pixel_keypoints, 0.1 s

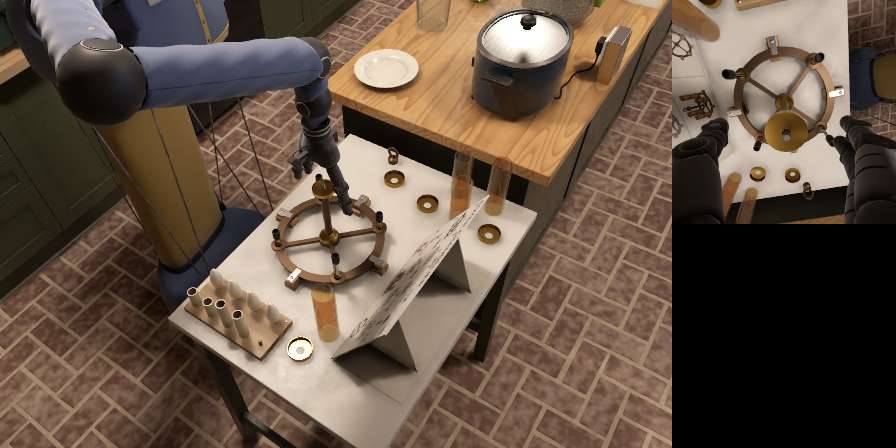R -29 -87 1427, 6 63 77, -64 -57 52, 147, tips 0 -86 179, 15 85 180, -15 81 181. Base. Camera 1255, -7 -64 -77

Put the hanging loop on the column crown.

R483390500511474499465416501t500494498i500506498m500510497 B500500500
